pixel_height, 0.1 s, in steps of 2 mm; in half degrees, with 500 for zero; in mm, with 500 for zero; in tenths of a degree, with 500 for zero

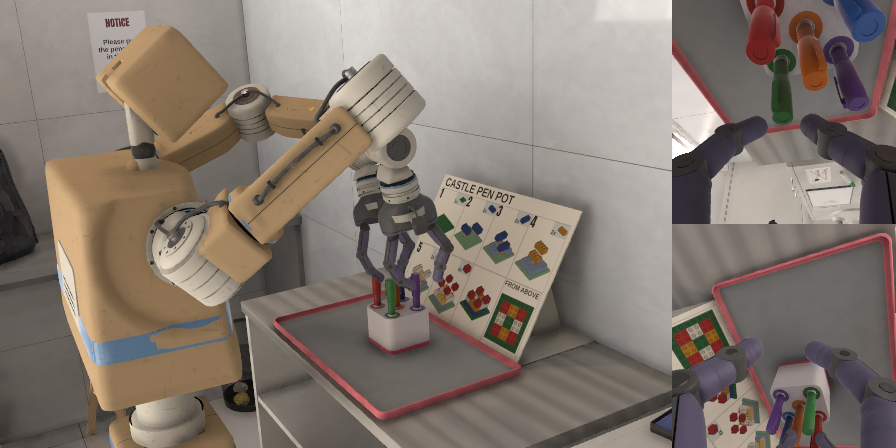R 113 432 1152, 20 98 10, -97 21 -12, 29, tips 0 -23 146, 0 23 146. L 66 475 1312, 13 91 -39, 96 -1 28, 23, tips 0 20 146, 0 -20 147. Base. Camera 1439, -2 27 96, 100 7 0

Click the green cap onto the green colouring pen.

R422277504500500500501i500500501 L388269484499500502501t500500500i500500500 B500500500
